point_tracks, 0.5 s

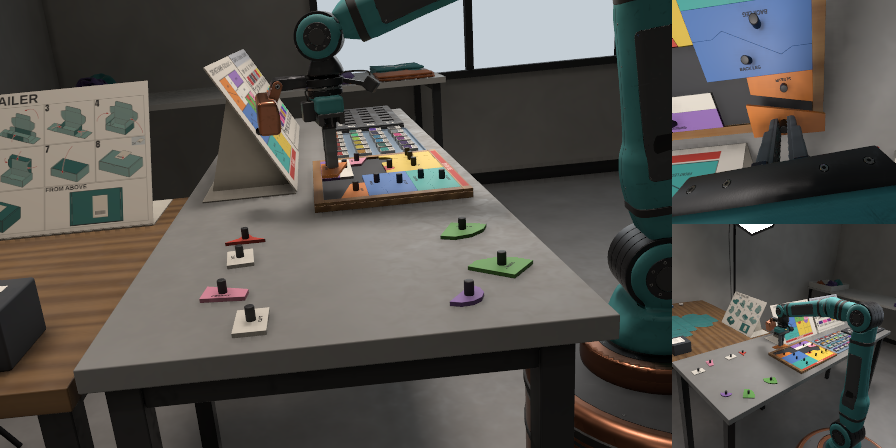R -8 -118 1233, 9 95 29, 15 27 -95, 11. Camera 331, -9 -95 -30
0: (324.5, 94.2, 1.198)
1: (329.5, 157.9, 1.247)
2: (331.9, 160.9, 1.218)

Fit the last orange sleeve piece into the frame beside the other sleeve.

0: (325.8, 103.3, 1.210)
1: (331.2, 166.5, 1.255)
2: (332.8, 168.6, 1.236)
